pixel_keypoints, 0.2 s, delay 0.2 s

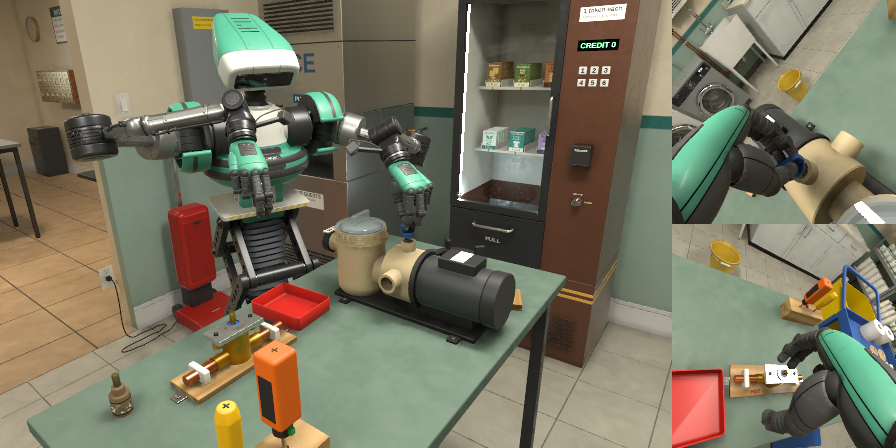R -160 -38 1005, 3 94 33, 34 30 -89, 59, tips 15 10 124, 24 84 126, 6 84 125, -10 40 66, -22 39 60. L 160 -2 1071, 6 96 28, -46 -22 86, 3, tips 15 -37 124, 24 -55 125, 6 -55 125, -10 -42 56, -22 -41 51. Base. Camera 573, -4 -94 -33

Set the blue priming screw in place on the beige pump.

R419387500420464503427480497t500500500i500500500m500500500r500500500l501500500 L569425505568503502572505507t503484494i498508496m500508496r500499499l501501501 B500500500
